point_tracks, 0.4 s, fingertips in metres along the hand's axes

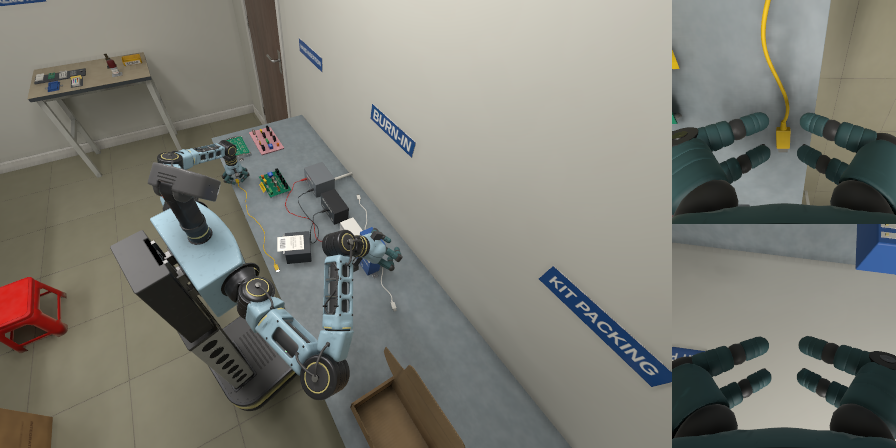R 172 79 907, 74 13 66, -47 -60 65, 25, tips 19 -20 109, 19 20 109, -19 20 109, -19 -20 109. L -532 -227 1619, -2 63 78, -89 35 -31, 26, tips 19 21 109, 19 -21 109, -19 -21 109, -19 21 109. Base. Camera 1146, 2 -63 -78
0: (364.9, 246.2, 0.828)
1: (396.2, 254.1, 0.892)
2: (387.4, 244.4, 0.921)
3 thumb: (0.019, -0.020, 0.109)
4 index: (0.019, 0.020, 0.109)
5 middle: (-0.019, 0.020, 0.109)
6 ring: (-0.019, -0.020, 0.109)
10: (231.4, 163.8, 1.526)
11: (232.7, 182.4, 1.612)
12: (241.0, 179.8, 1.626)
13 thumb: (0.019, 0.021, 0.109)
14 index: (0.019, -0.021, 0.109)
15 middle: (-0.019, -0.021, 0.109)
16 ring: (-0.019, 0.021, 0.109)
base: (0.000, 0.000, 0.000)

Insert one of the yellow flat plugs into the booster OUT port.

0: (364.8, 246.2, 0.828)
1: (396.1, 254.1, 0.892)
2: (387.3, 244.4, 0.921)
3 thumb: (0.019, -0.020, 0.108)
6 ring: (-0.019, -0.021, 0.109)
10: (233.1, 168.6, 1.544)
11: (234.3, 186.7, 1.630)
12: (242.6, 184.1, 1.644)
14 index: (0.019, -0.021, 0.110)
